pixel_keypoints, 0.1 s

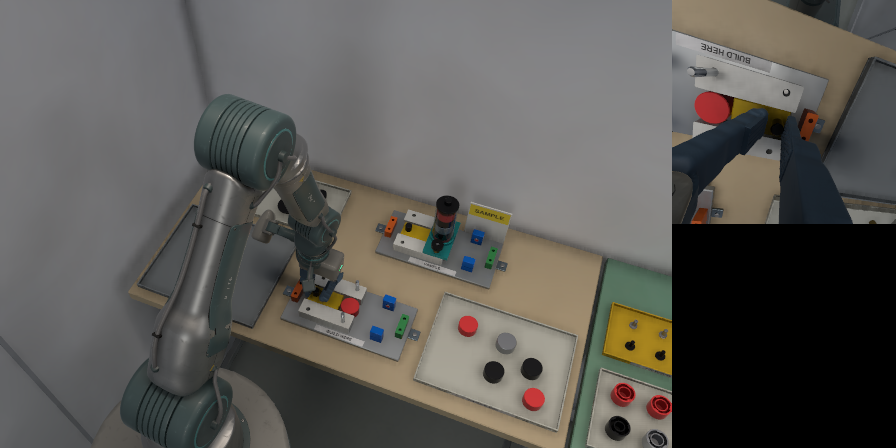R -51 141 1423, -5 59 80, -92 -34 20, 22. Base. Camera 1261, -2 -61 -79

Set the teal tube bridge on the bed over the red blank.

R474543492483595493465585492 B500500500
